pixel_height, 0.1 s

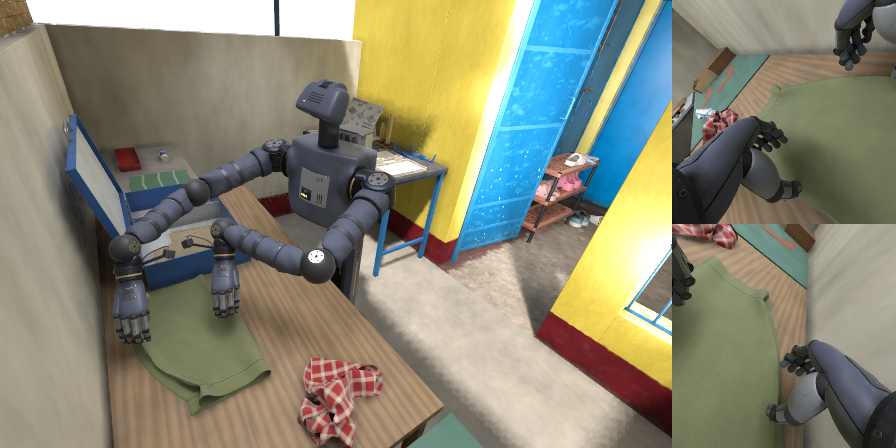R -466 738 613, 0 100 0, 38 0 -92, 59, tips 15 10 124, 21 84 125, 4 84 125, -13 84 122, -28 86 110. L -286 733 705, 0 100 0, -20 0 98, 59, tips 15 -10 124, 21 -84 126, 4 -84 125, -13 -85 122, -27 -86 110. Base. Camera 806, 4 52 85, 100 -7 0

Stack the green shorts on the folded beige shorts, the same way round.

R146328064500491500504t500497500i500503500m500503500r500503500l500503499 L222303067500487500504t500503500i500497500m500497500r500497500l500497499 B500500500
